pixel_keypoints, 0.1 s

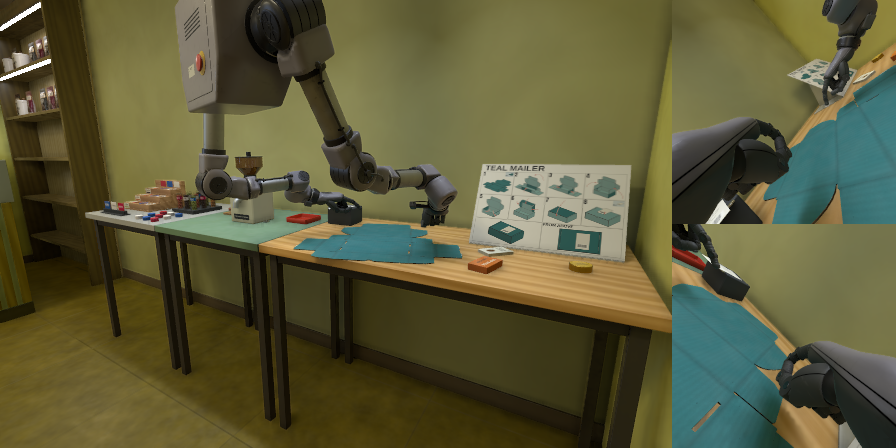R 321 31 1205, 5 88 46, 14 -47 87, 0, tips 33 78 95, 26 110 121, 5 40 64, -11 38 59, -27 36 54. L 39 -29 1363, 52 78 35, -82 57 -3, 0, tips 33 -78 94, 26 -110 121, 5 -41 64, -11 -37 59, -27 -36 54. Base. Camera 1110, -2 -98 -21

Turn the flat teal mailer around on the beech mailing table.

R591463508589512508588508508t500500500i500501500m500500500r500500500l500500501 L487454496498497491502493492t500500500i500499500m500500500r500500500l500500501 B500500500
